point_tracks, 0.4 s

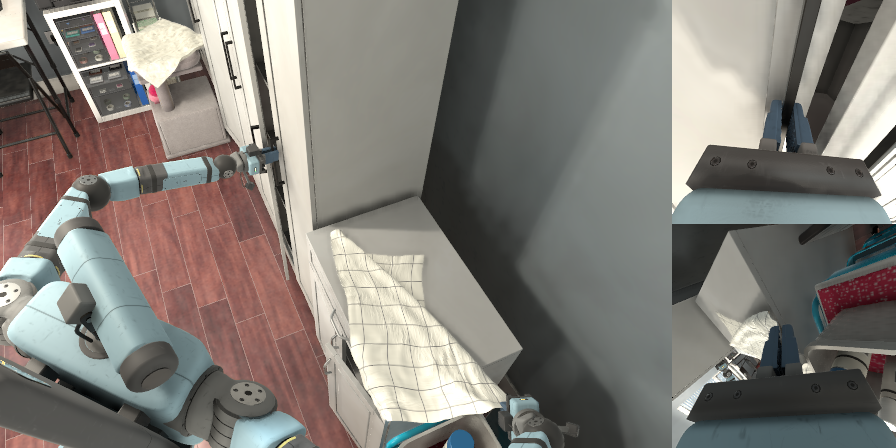R 401 424 1144, -2 2 100, 4 100 -2, 2. L -209 -235 1669, 87 -29 40, -48 -69 54, 10. Camera 2162, -1 -61 -79
0: (530.6, 427.2, 1.024)
1: (508.8, 402.2, 1.145)
2: (509.3, 411.8, 1.144)
10: (239.0, 161.7, 1.621)
11: (270.9, 150.2, 1.677)
12: (274.6, 155.8, 1.661)

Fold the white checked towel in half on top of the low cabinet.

0: (530.9, 428.0, 1.024)
1: (509.1, 403.3, 1.144)
2: (509.5, 412.1, 1.144)
10: (242.1, 158.6, 1.625)
11: (274.6, 148.1, 1.677)
12: (277.6, 152.8, 1.664)
